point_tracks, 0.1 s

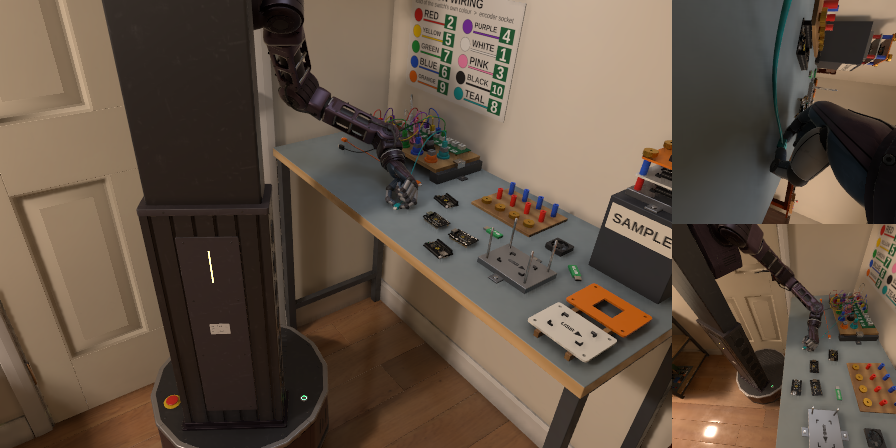R 153 -41 1283, -38 90 -23, 87 26 -42, 3, tips 15 28 90, 15 49 92, 6 37 58, -8 34 52, -18 33 47. Base. Camera 1446, 1 -85 -53
0: (412.4, 165.3, 1.310)
1: (391.8, 205.7, 1.287)
2: (400.0, 208.0, 1.278)
3: (0.015, 0.028, 0.090)
4: (0.015, 0.049, 0.092)
5: (0.006, 0.037, 0.058)
6: (-0.008, 0.034, 0.052)
7: (-0.018, 0.033, 0.047)
base: (0.000, 0.000, 0.000)

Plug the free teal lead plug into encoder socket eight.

0: (412.2, 165.7, 1.311)
1: (391.9, 206.2, 1.288)
2: (399.2, 208.2, 1.280)
3: (0.017, 0.045, 0.080)
4: (0.019, 0.032, 0.081)
5: (0.006, 0.037, 0.055)
6: (-0.008, 0.034, 0.051)
7: (-0.018, 0.033, 0.045)
